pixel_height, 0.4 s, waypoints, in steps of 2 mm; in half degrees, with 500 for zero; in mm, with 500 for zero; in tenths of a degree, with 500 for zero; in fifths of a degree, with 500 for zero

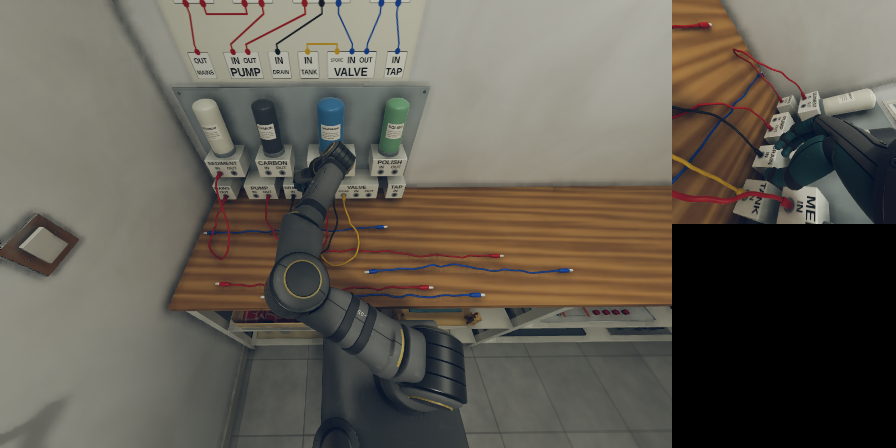R -89 496 529, 6 92 38, -97 -3 24, 26, tips 13 20 105, 20 58 105, 5 59 106. Base. Head 0 52. Camera 1540, 0 79 61, 100 0 0

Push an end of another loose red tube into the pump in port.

R306188521500500500499t500500500i500500500m500500500 B499603499
